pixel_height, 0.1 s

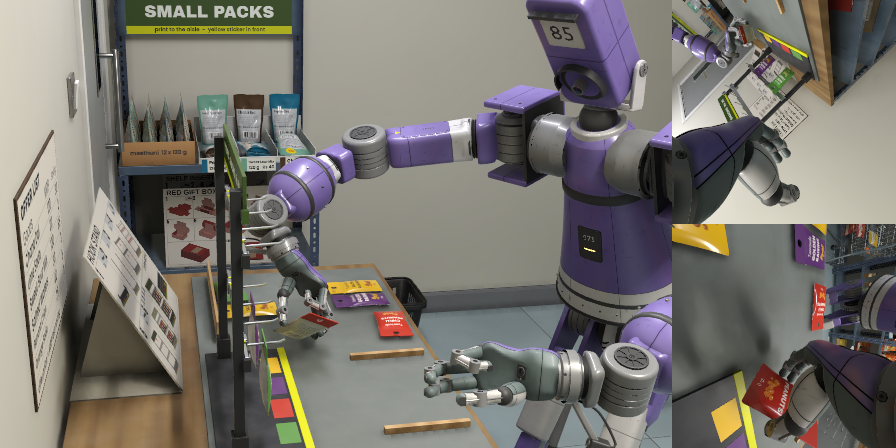R -51 682 1462, 0 65 -76, 80 46 39, 63, tips 14 6 124, 24 83 125, 7 84 126, -10 40 63. L 146 505 906, -81 -11 -57, 58 -11 -81, 40, tips 15 -19 125, 24 -74 125, 7 -74 125, -10 -40 66. Base. Camera 757, 1 31 95, 100 -2 0

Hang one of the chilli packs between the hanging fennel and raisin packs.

R303327078492514496485t500504500i500497500m500498500r500500499 L448390252500500500501t499500500i500500500m500500500r500500500 B500500500
